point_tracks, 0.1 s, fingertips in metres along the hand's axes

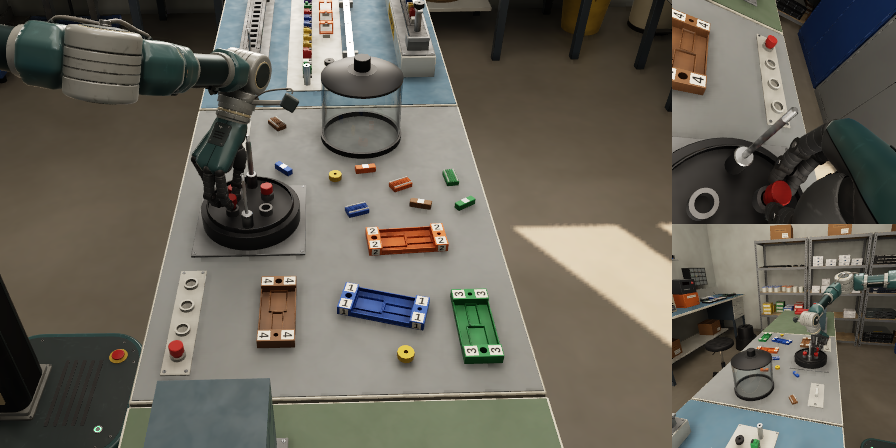R -187 -47 1237, 3 77 64, -49 57 -66, 12, tips 14 33 124, 23 61 125, 5 60 125, -10 43 56, -22 42 51. Base. Camera 832, 0 -76 -65
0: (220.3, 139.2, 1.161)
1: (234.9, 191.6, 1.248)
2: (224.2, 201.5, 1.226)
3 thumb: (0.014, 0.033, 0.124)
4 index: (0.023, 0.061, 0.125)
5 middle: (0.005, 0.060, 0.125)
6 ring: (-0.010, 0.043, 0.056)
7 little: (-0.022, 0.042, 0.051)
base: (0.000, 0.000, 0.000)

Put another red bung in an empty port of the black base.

0: (220.6, 146.0, 1.169)
1: (233.2, 199.4, 1.252)
2: (226.6, 205.6, 1.239)
3 thumb: (0.019, 0.065, 0.109)
4 index: (0.020, 0.042, 0.117)
5 middle: (0.006, 0.044, 0.118)
6 ring: (-0.011, 0.043, 0.055)
